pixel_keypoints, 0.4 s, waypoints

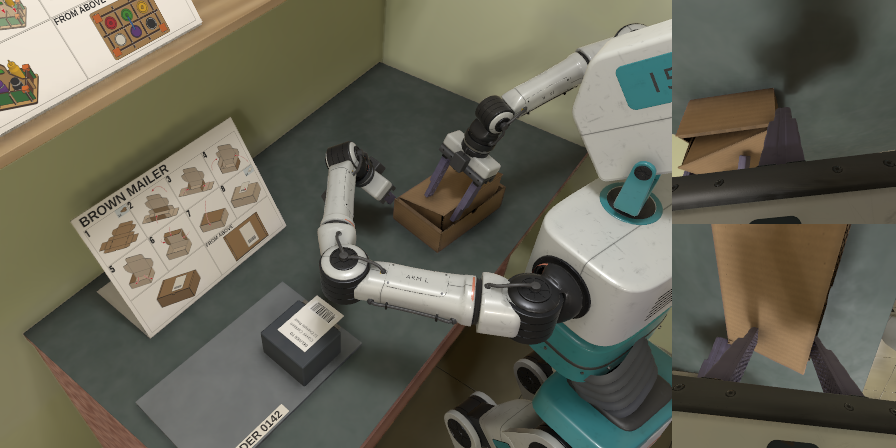R 250 -48 1443, -29 68 67, 62 67 -41, 75. L 128 -64 1499, 44 27 86, -66 -55 51, 0. Base. Camera 1130, 0 -68 -74

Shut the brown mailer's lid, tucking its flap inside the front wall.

R626416507589455509627500497 L520440437526466447539474444 B500500500
